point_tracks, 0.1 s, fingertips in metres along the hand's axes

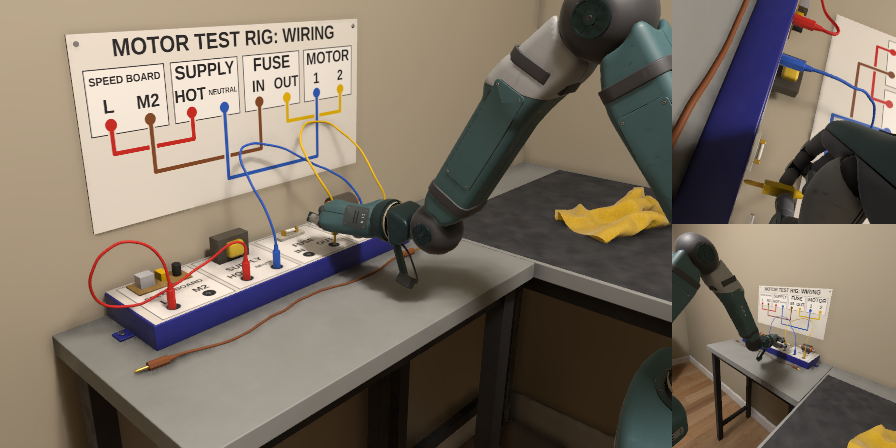R -4 -4 1095, -17 1 98, -96 -23 -17, 0, tips 14 36 105, 19 57 107, 6 45 62. Base. Camera 459, 0 -94 -35
0: (345.9, 219.9, 0.977)
1: (338.2, 222.1, 1.097)
2: (327.0, 219.4, 1.093)
3 thumb: (0.014, 0.036, 0.105)
4 index: (0.019, 0.057, 0.107)
5 middle: (0.006, 0.045, 0.062)
base: (0.000, 0.000, 0.000)

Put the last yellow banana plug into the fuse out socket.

0: (345.8, 223.1, 0.979)
1: (338.4, 224.8, 1.099)
2: (326.9, 222.1, 1.095)
3 thumb: (0.017, 0.047, 0.100)
4 index: (0.021, 0.046, 0.101)
